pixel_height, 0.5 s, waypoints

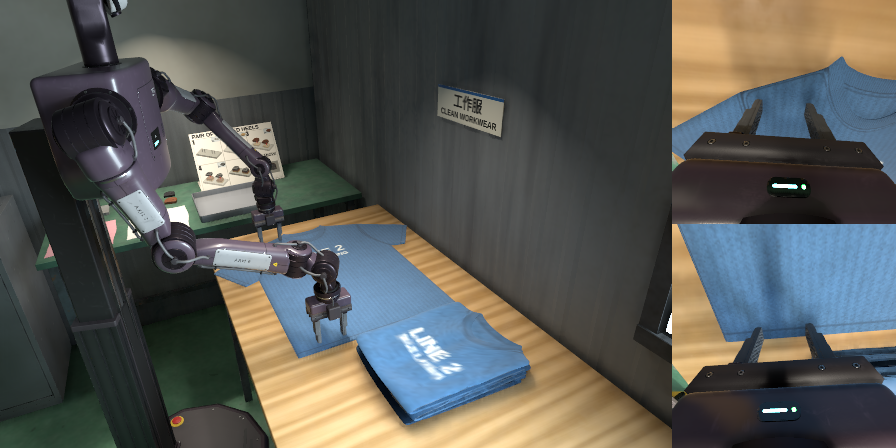R -65 811 996, 0 100 0, 92 0 38, 60. L -297 812 1563, 0 100 0, 92 0 38, 60. Base. Camera 842, -3 44 90, 100 6 0

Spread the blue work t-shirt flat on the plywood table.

R330336020500500500501 L270240020500500500499
